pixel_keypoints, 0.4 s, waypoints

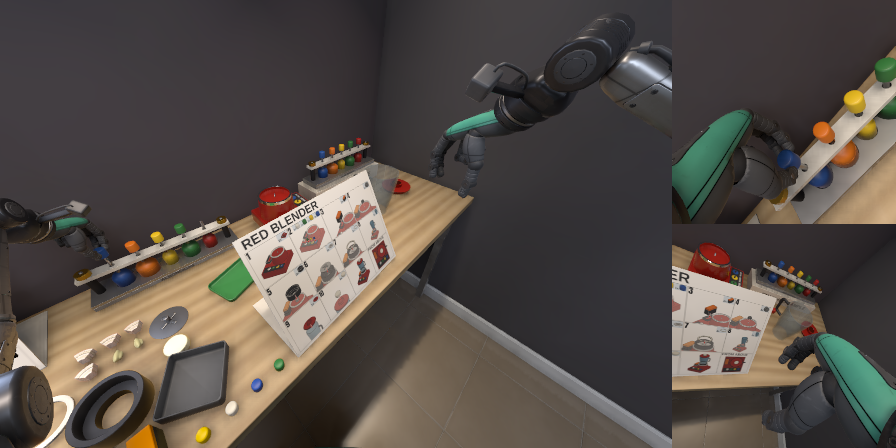R 218 -85 429, -1 78 62, -26 -60 76, 63, tips 15 7 125, 24 85 125, 6 85 125, -10 40 66, -22 39 59. L -618 72 582, 1 75 66, 44 59 -68, 17, tips 15 -32 124, 24 -64 125, 7 -64 125, -10 -42 56, -22 -41 51. Base. Head 0 36. Camera 571, 0 -78 -63

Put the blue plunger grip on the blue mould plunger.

R636331500627450495598418505t500500500i500500500m500500500r500500500l500500500 L229490513264547518266539501t502487496i499508498m499506498r500501501l500500500 B500500500 E499499
